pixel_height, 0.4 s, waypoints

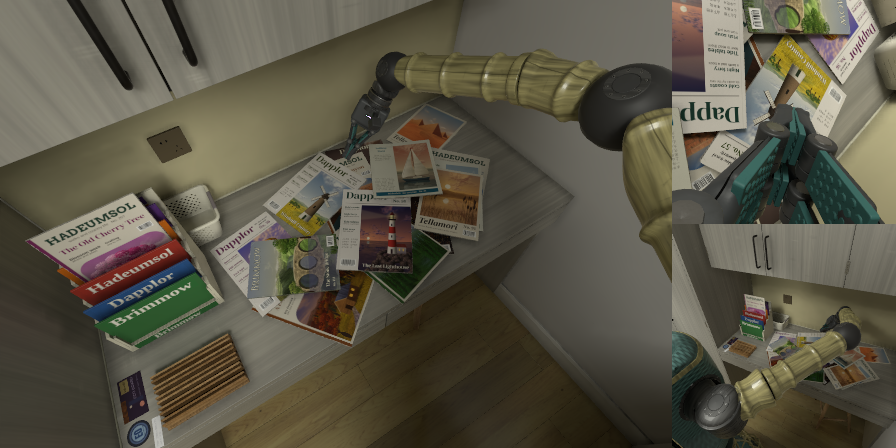R -13 706 715, -49 84 -23, -84 -39 37, 0. Base. Camera 909, -6 83 56, 100 7 0

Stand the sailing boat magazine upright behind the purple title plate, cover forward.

R391150122534492497500 B500500500
